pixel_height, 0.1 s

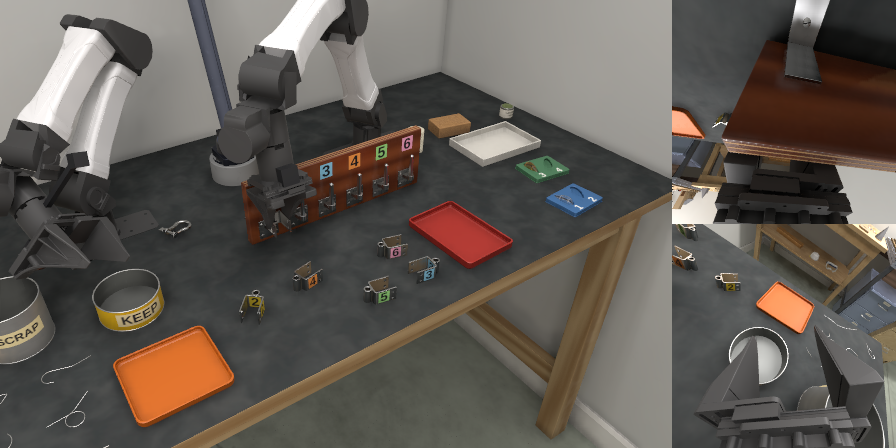R -343 532 657, 68 44 -59, -36 -50 -79, 75. L -110 581 814, 13 97 -22, 85 1 53, 29. Camera 645, -1 59 81, 100 1 0

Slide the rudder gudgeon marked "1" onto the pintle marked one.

L276222057499500500490
